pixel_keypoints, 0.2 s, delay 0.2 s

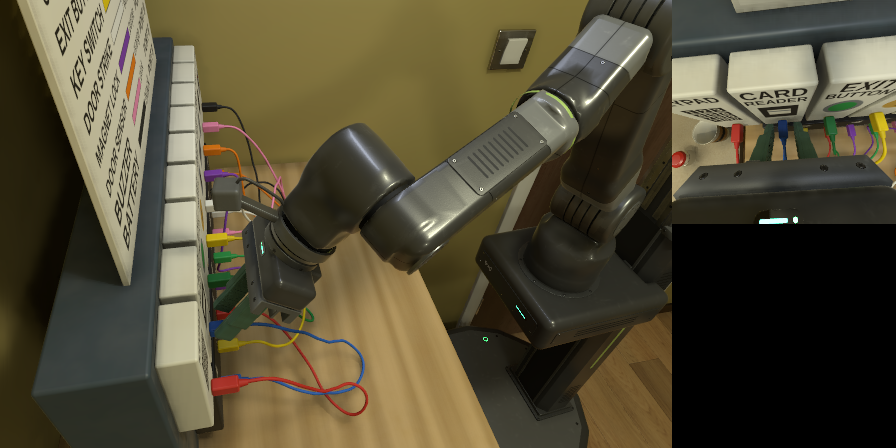R -121 102 524, -63 65 43, -22 -67 71, 28. Camera 643, 7 -73 -68

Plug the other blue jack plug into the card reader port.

R514439488454578498448531498
